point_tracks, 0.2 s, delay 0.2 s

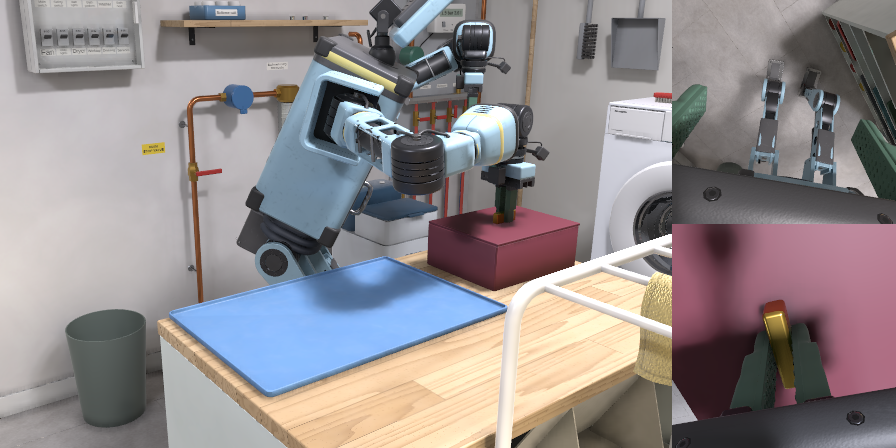R 369 -19 1527, 0 96 29, 57 24 -79, 13. L 367 -290 1897, 0 96 29, -15 28 -95, 110. Base. Camera 535, 0 -96 -29
0: (507.5, 160.6, 1.492)
1: (497.8, 212.7, 1.540)
2: (509.4, 216.2, 1.514)
10: (472.6, 71.4, 1.862)
11: (470.9, 119.8, 1.835)
12: (469.3, 113.2, 1.958)
base: (0.000, 0.000, 0.000)

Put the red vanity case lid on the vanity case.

0: (507.4, 160.5, 1.493)
1: (495.2, 211.9, 1.546)
2: (512.1, 216.9, 1.508)
10: (472.6, 71.4, 1.862)
11: (470.9, 119.8, 1.835)
12: (469.4, 113.2, 1.958)
